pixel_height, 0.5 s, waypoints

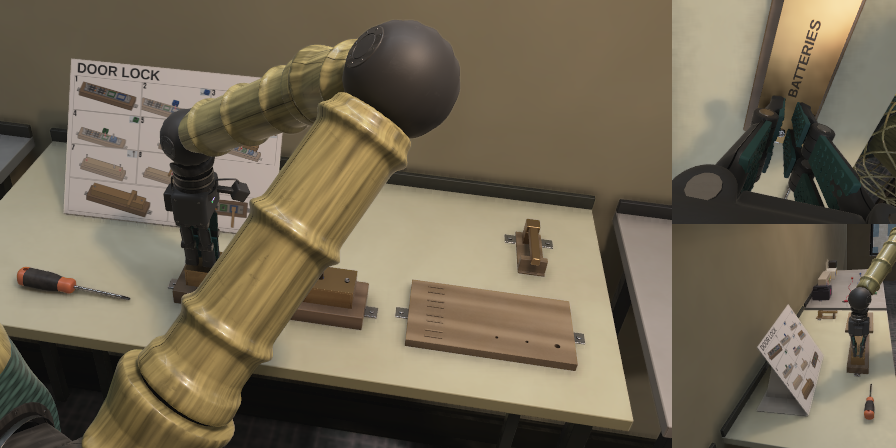R -190 825 960, 2 100 0, -16 1 -99, 11. Base. Camera 910, 3 62 79, 100 -5 0

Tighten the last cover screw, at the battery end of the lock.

R203248094500500499506
